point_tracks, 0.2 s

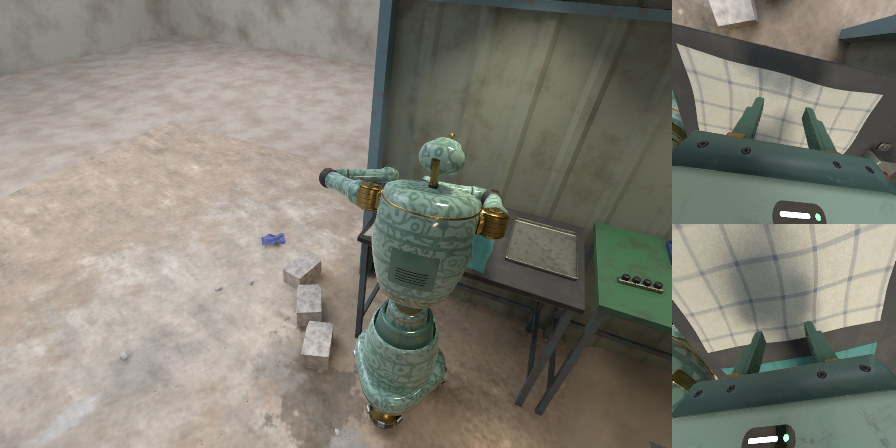R 417 -9 1947, -2 80 61, 46 -53 71, 55. L 248 -64 2010, -3 80 60, 47 -52 72, 54. Base. Camera 1206, 2 -80 -60
0: (423.5, 200.9, 1.875)
1: (417.5, 225.3, 1.921)
2: (422.1, 217.2, 1.974)
10: (386.3, 190.3, 1.939)
11: (386.6, 206.8, 2.037)
12: (381.1, 214.1, 1.984)
base: (0.000, 0.000, 0.000)

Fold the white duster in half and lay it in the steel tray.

0: (423.1, 202.9, 1.882)
1: (417.0, 227.1, 1.928)
2: (421.9, 219.0, 1.981)
10: (386.1, 191.9, 1.948)
11: (386.5, 208.3, 2.047)
12: (380.8, 215.6, 1.993)
